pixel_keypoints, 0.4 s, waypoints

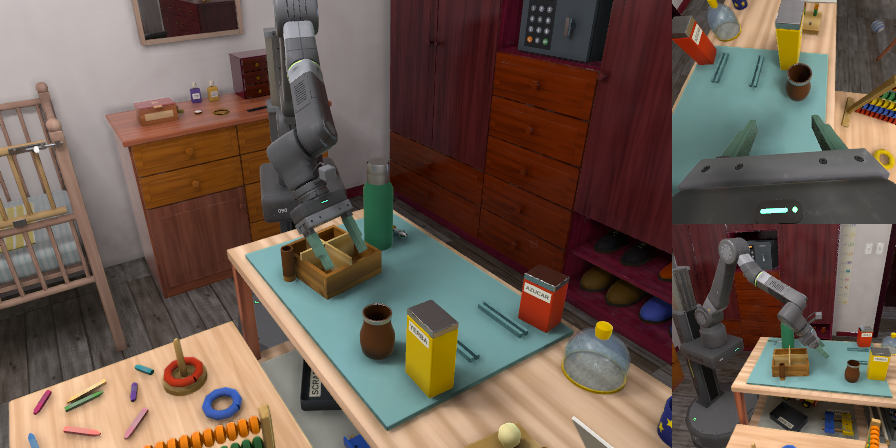R 17 59 1019, 47 88 -8, -74 35 -58, 78. Camera 1468, -4 -88 -47

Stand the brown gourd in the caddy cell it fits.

R496518424548585421512621414
